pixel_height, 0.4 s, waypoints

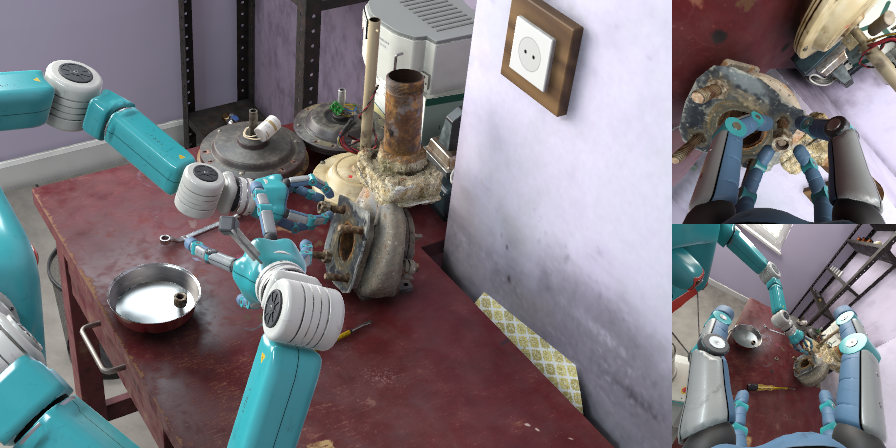R -65 850 1079, -32 29 90, 94 19 27, 126, tips 0 -73 123, 72 0 123, 0 72 123, -72 0 123. L 28 1099 1508, 92 29 26, -28 3 96, 36, tips 0 25 123, 25 0 123, 0 -25 123, -24 0 123. Camera 1227, 3 60 80, 100 -5 0

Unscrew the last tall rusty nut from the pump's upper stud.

R249245377 L321206128595530527501i500500500m500500500r500500500
